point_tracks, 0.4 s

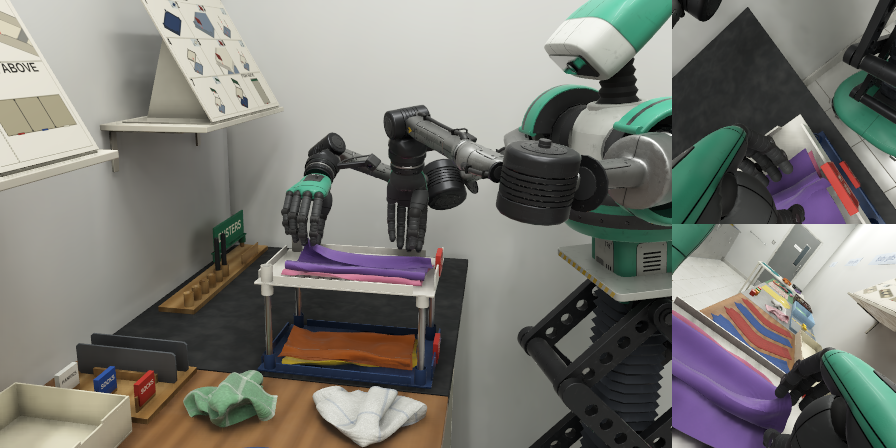R -42 29 1256, -8 99 -12, -21 -13 -97, 33, tips 15 23 124, 21 71 125, 4 71 126, -13 71 121, -28 74 109. L 142 35 1215, -7 99 -12, -19 -13 -97, 32, tips 15 -23 124, 21 -71 125, 4 -71 125, -13 -71 121, -28 -73 109. Base. Camera 556, 0 -97 -25
0: (317.9, 175.3, 1.270)
1: (316.2, 239.9, 1.282)
2: (309.2, 236.8, 1.230)
3: (0.015, 0.023, 0.124)
4: (0.021, 0.071, 0.125)
5: (0.004, 0.071, 0.126)
6: (-0.013, 0.071, 0.121)
7: (-0.028, 0.074, 0.109)
10: (417.0, 176.9, 1.230)
11: (412.3, 240.6, 1.190)
12: (414.5, 243.6, 1.241)
13: (0.015, -0.023, 0.124)
14: (0.021, -0.071, 0.125)
15: (0.004, -0.071, 0.125)
16: (-0.013, -0.071, 0.121)
17: (-0.028, -0.073, 0.109)
base: (0.000, 0.000, 0.000)

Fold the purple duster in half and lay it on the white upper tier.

0: (317.0, 173.1, 1.242)
1: (319.3, 236.0, 1.282)
2: (311.3, 239.4, 1.224)
3: (0.015, 0.020, 0.124)
4: (0.021, 0.074, 0.125)
5: (0.004, 0.074, 0.126)
6: (-0.013, 0.075, 0.121)
7: (-0.028, 0.077, 0.109)
10: (411.1, 175.3, 1.203)
11: (407.9, 243.9, 1.186)
12: (411.0, 240.0, 1.243)
13: (0.015, -0.021, 0.124)
14: (0.021, -0.073, 0.125)
15: (0.004, -0.073, 0.125)
16: (-0.013, -0.074, 0.121)
17: (-0.028, -0.076, 0.109)
